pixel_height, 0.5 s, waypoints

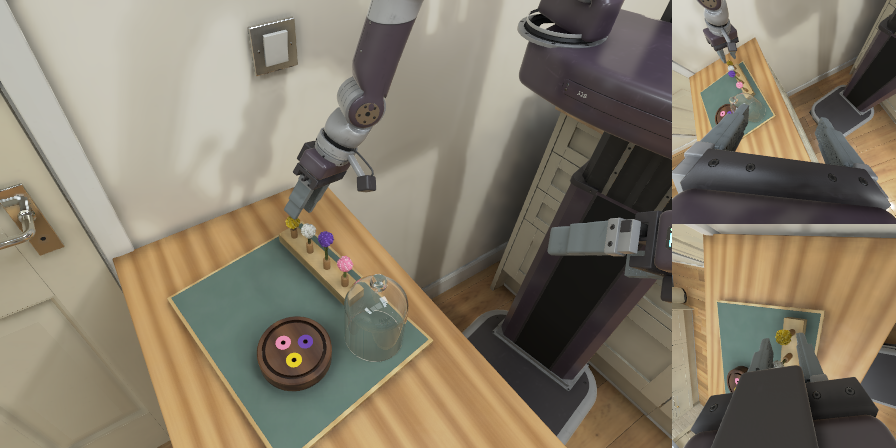R -71 546 581, -47 87 -12, 52 39 76, 36. L 275 352 299, -29 73 62, 93 37 0, 94. Camera 651, -1 71 70, 100 1 0

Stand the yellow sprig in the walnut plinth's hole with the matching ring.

R291218077500500500494 L600253299
